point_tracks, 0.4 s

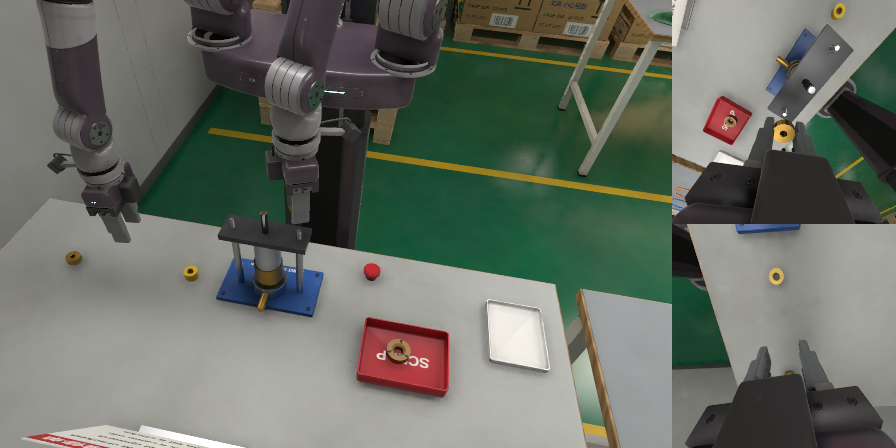R -398 5 865, -3 69 72, -5 72 -70, 42. L -64 -26 762, -4 70 71, -24 -70 67, 29. Base. Camera 1596, 5 -70 -71
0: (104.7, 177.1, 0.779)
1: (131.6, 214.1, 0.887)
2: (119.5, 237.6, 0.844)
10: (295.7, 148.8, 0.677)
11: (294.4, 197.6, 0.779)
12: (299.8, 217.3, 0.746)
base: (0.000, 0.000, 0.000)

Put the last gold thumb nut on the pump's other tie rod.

0: (63.2, 189.6, 0.816)
1: (92.2, 223.7, 0.924)
2: (80.2, 246.7, 0.881)
10: (295.0, 158.2, 0.688)
11: (294.2, 206.9, 0.787)
12: (298.3, 222.7, 0.761)
